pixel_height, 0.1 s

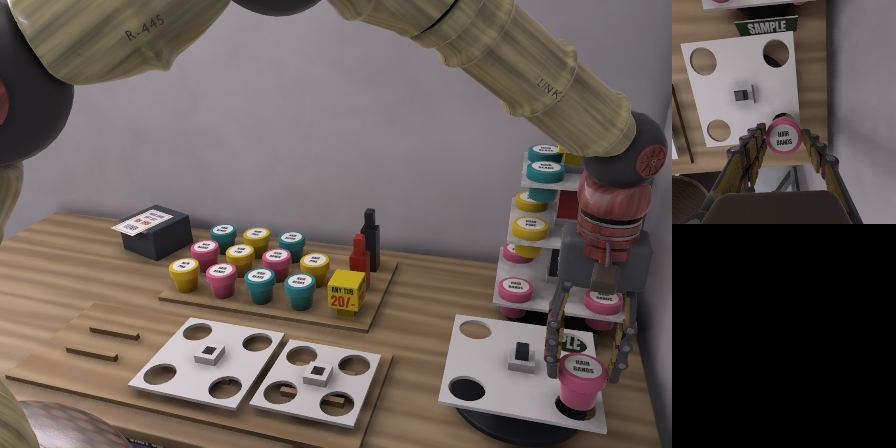R 294 480 579, 0 100 0, 94 0 -35, 56. Base. Camera 618, -2 43 90, 100 4 0

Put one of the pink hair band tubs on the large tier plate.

R582362133500500500497 B500500500
